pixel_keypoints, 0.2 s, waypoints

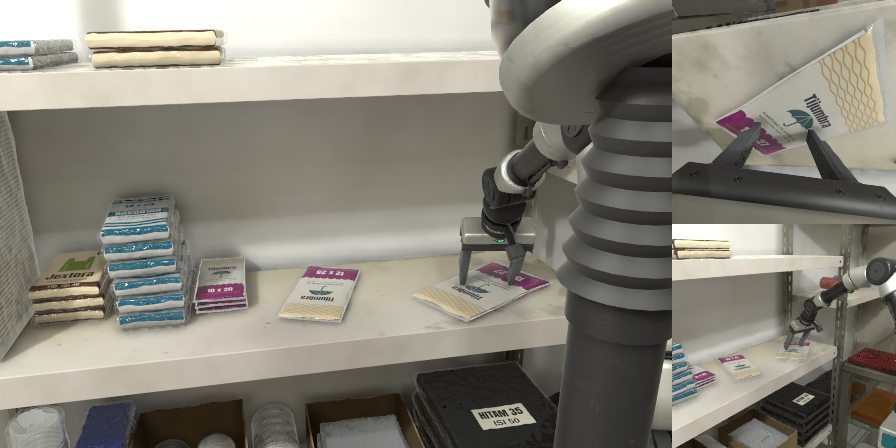R 308 109 1178, 6 64 76, -100 0 8, 85. Camera 1602, -2 -95 -31

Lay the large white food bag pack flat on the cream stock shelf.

R645524507655575516605582497
